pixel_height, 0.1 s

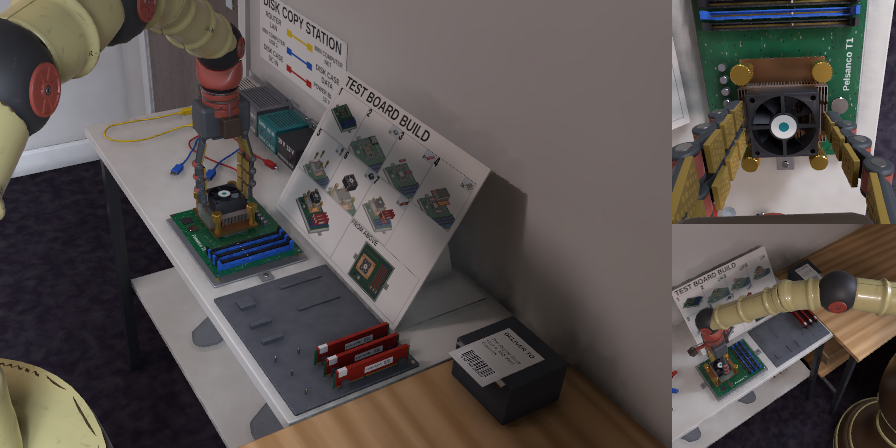R -172 748 1236, 0 100 0, -86 0 -52, 70. Camera 830, 2 55 83, 100 -4 0

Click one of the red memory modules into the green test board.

R224187086500500500500
